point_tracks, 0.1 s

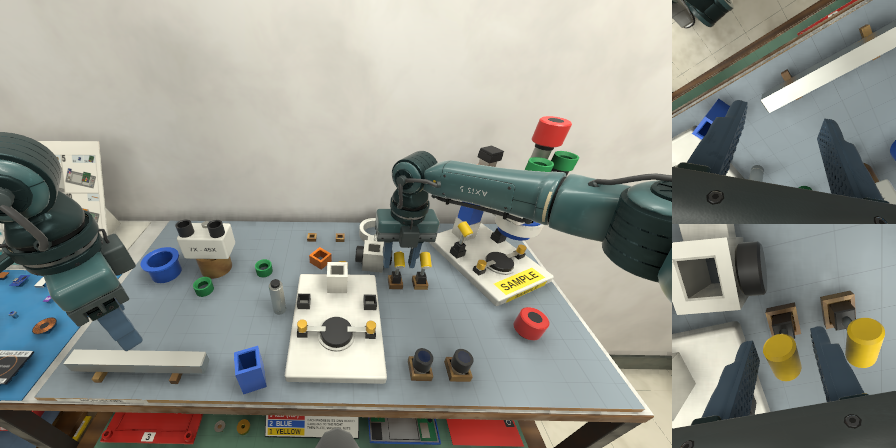R 134 79 629, 0 79 61, 100 0 0, 42. L -274 125 378, 0 79 62, -72 -43 55, 58. Base. Head 0 38. Camera 1329, 0 -79 -61
0: (406.5, 214.1, 0.556)
1: (383.4, 260.1, 0.630)
2: (413.0, 260.2, 0.629)
10: (66.6, 252.6, 0.304)
11: (110.1, 303.4, 0.400)
12: (129.8, 340.6, 0.357)
base: (0.000, 0.000, 0.000)
head: (0.004, 0.655)

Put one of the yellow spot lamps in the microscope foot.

0: (406.5, 214.1, 0.556)
1: (390.5, 260.1, 0.629)
2: (405.9, 260.2, 0.629)
